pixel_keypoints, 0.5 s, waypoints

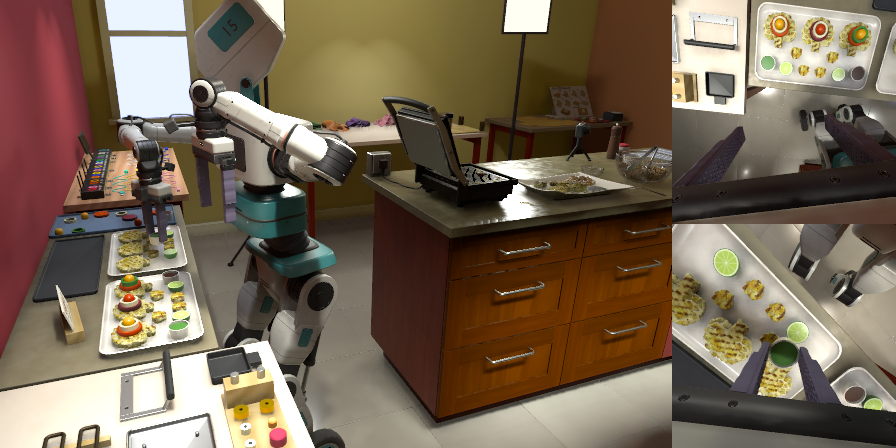R -538 35 1560, -1 94 35, 83 20 -52, 46. L -270 -35 1181, 0 94 34, -57 -28 77, 128. Base. Camera 648, 0 -94 -34

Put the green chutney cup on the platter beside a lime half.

R327476473324530472337537474 L377399500369464500395489500 B500500500
